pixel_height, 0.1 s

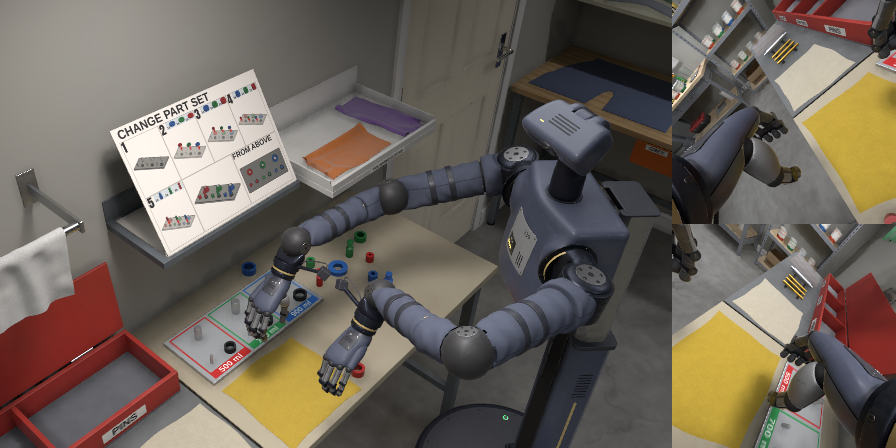R -100 1262 1195, 0 100 1, -61 1 -79, 57, tips 15 11 124, 21 83 125, 4 83 125, -12 83 122, -28 85 110. L 58 1261 1052, 1 100 1, 72 -1 70, 57, tips 15 -11 125, 21 -83 126, 4 -83 125, -13 -83 122, -28 -85 110. Base. Camera 1431, 3 62 79, 100 -4 0

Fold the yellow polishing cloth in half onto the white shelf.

R272333148t500500500i500500500m500500500r500500500l500500500 L337381148t500499500i500500500m500501500r500500500l500500500 B500500500
